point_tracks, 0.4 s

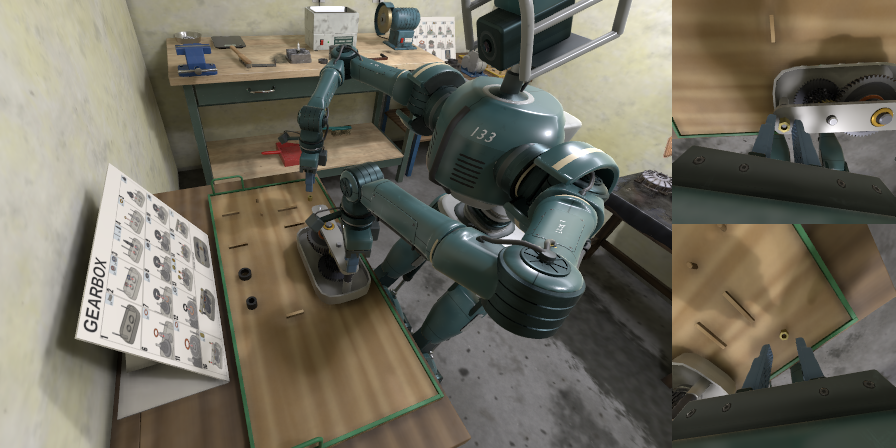R -78 -123 1013, -7 74 67, 11 -67 74, 34. L 32 80 714, -6 73 68, -9 -68 73, 24. Base. Camera 676, 7 -73 -68
0: (310.2, 147.8, 0.932)
1: (308.0, 187.8, 0.993)
2: (310.8, 177.7, 1.032)
10: (355.6, 219.1, 0.633)
11: (348.4, 252.7, 0.730)
12: (350.9, 268.2, 0.699)
base: (0.000, 0.000, 0.000)

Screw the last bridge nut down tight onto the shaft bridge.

0: (310.2, 149.1, 0.935)
1: (308.6, 189.0, 0.996)
2: (310.1, 178.7, 1.035)
10: (356.1, 214.8, 0.626)
11: (348.8, 249.1, 0.723)
12: (351.4, 265.1, 0.690)
